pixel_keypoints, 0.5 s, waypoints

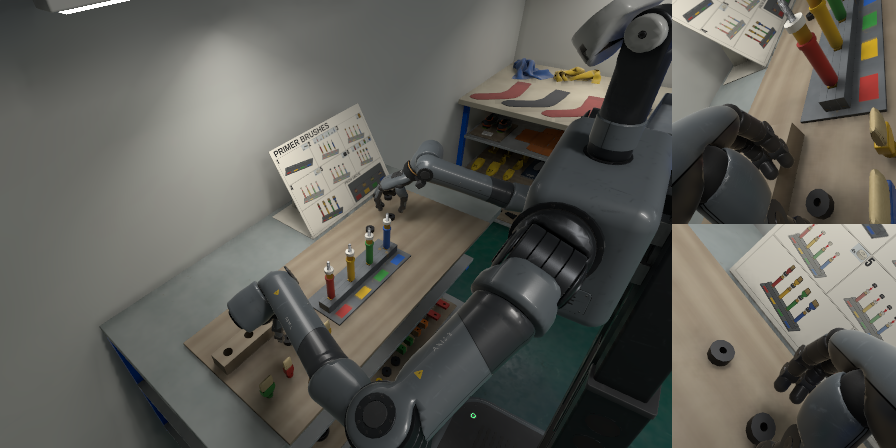R 174 -54 1356, 5 77 63, -93 -18 31, 46, tips 17 16 123, 26 78 125, 6 78 125, -13 40 67. L -124 236 995, 5 76 64, -6 65 -76, 46, tips 17 -15 124, 26 -78 125, 6 -78 125, -13 -40 67. Camera 875, -6 -78 -63

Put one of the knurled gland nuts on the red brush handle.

R554426500564476499542471501t500500500i500500500m500500500r500500501 L440606517440675513454639514t500500500i500500500m500500500r500500500
